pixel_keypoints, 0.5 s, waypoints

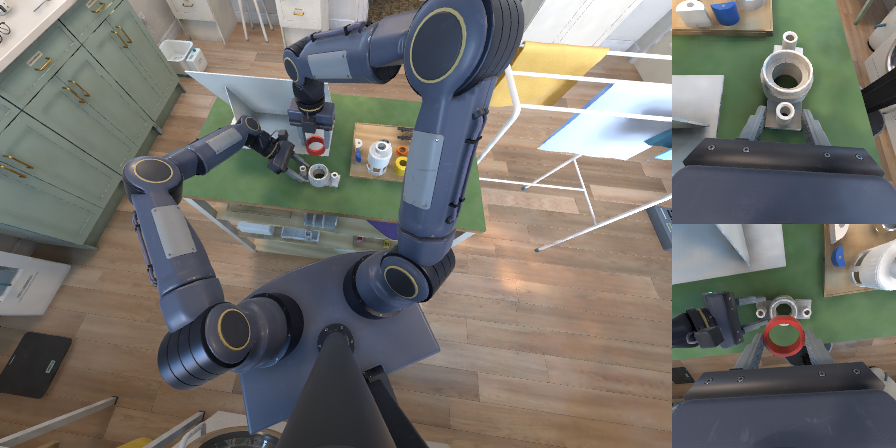R -60 -240 655, 0 39 92, 99 16 -7, 58. L -120 -188 813, 69 43 59, -24 90 -37, 51. Base. Camera 697, 0 -38 -92

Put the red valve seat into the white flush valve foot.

R477361624470401604491405605 L439392502463432504469412499 B500500500
